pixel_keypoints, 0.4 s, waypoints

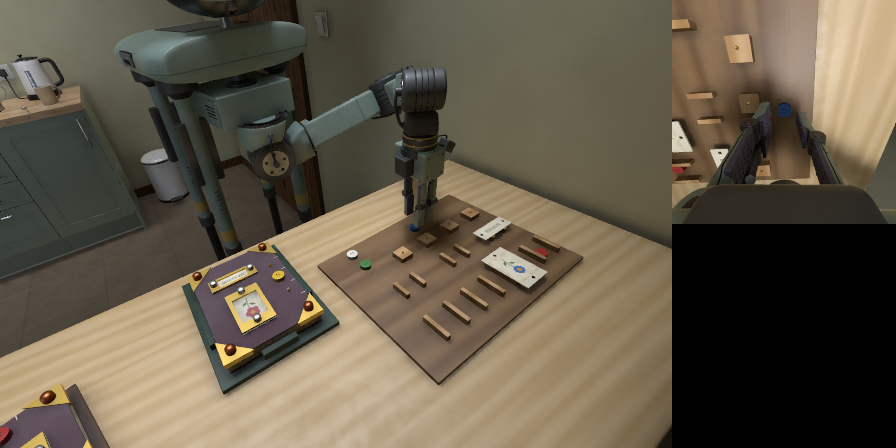R 169 -27 712, 9 81 58, -52 -46 72, 32. Base. Camera 1324, -10 -81 -58

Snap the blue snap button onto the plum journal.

R580420523586504522569488520 B500500500
